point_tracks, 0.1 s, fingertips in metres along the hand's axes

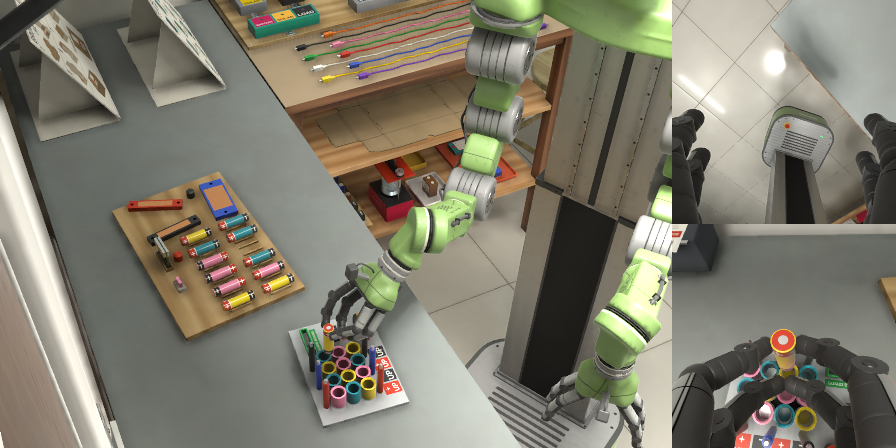R 3 195 1604, -62 73 28, -44 -62 65, 15, tips 18 -15 147, 18 16 146, -18 6 143, -18 -6 143. L 432 328 1459, 1 72 70, -93 -24 26, 126, tips 18 74 147, 18 -74 147, -18 -74 147, -18 74 147. Base. Camera 1415, -1 -72 -70
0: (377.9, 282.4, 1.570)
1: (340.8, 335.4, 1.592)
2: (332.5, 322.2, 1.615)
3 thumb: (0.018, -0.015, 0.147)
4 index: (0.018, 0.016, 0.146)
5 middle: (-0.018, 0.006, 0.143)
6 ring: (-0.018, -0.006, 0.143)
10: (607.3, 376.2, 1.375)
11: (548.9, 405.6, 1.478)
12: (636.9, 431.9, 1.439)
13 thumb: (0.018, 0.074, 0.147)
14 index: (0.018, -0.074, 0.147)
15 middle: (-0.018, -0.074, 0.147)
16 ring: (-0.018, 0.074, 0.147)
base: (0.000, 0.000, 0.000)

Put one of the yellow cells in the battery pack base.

0: (376.3, 288.4, 1.587)
1: (338.4, 338.2, 1.615)
2: (333.7, 330.6, 1.628)
3 thumb: (0.018, -0.006, 0.143)
4 index: (0.021, 0.002, 0.141)
5 middle: (-0.018, 0.002, 0.141)
6 ring: (-0.018, -0.001, 0.141)
10: (607.3, 376.0, 1.375)
11: (549.0, 405.5, 1.478)
12: (637.1, 431.8, 1.439)
